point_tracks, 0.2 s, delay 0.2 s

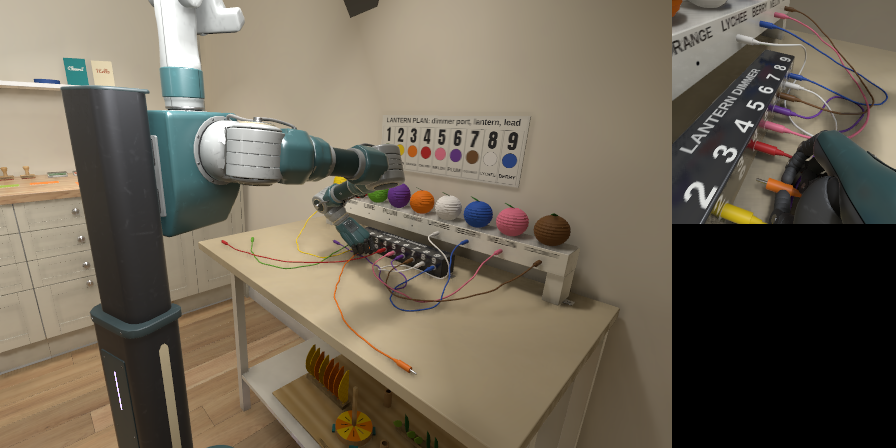R 100 95 1175, 28 75 59, 62 33 -71, 1, tips 18 36 106, 19 57 107, 7 45 63, -10 42 56, -22 42 52. Base. Camera 442, 2 -96 -29
0: (356.0, 224.4, 1.104)
1: (362.8, 250.1, 1.182)
2: (366.9, 252.4, 1.167)
3: (0.018, 0.036, 0.106)
4: (0.019, 0.057, 0.107)
5: (0.007, 0.045, 0.063)
6: (-0.010, 0.042, 0.056)
7: (-0.022, 0.042, 0.052)
base: (0.000, 0.000, 0.000)

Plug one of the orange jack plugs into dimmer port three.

0: (357.6, 224.4, 1.107)
1: (364.2, 249.9, 1.186)
2: (368.2, 252.2, 1.172)
3: (0.018, 0.040, 0.104)
4: (0.020, 0.053, 0.105)
6: (-0.011, 0.043, 0.056)
7: (-0.022, 0.042, 0.051)
